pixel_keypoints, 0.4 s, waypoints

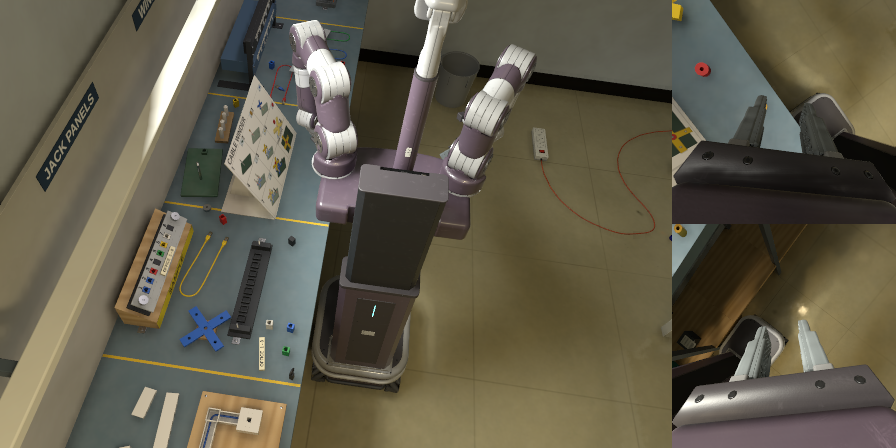R 387 -242 1858, -37 17 91, 77 -49 41, 36. L -5 -280 1904, 36 24 90, 61 67 -42, 43. Base. Camera 1553, 6 -57 -82

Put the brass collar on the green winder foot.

R632377500 L475383548493407547481393546 B500500500
